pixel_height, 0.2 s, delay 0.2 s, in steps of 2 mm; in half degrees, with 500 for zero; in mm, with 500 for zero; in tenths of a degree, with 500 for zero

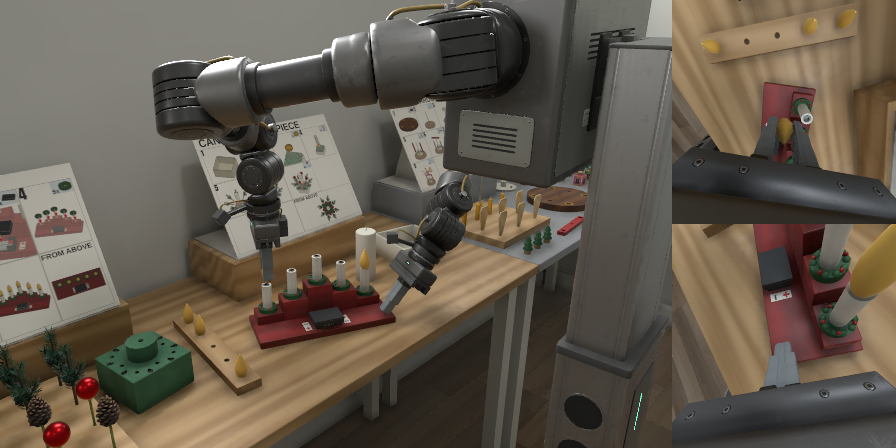R 101 620 1105, -58 79 -21, -33 0 94, 0. L -148 503 1049, 0 100 0, -24 0 97, 21. Base. Camera 1432, -1 36 93, 100 2 0

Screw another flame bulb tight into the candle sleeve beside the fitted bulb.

R386308404500500499501 L304242484499418499480 B500500500
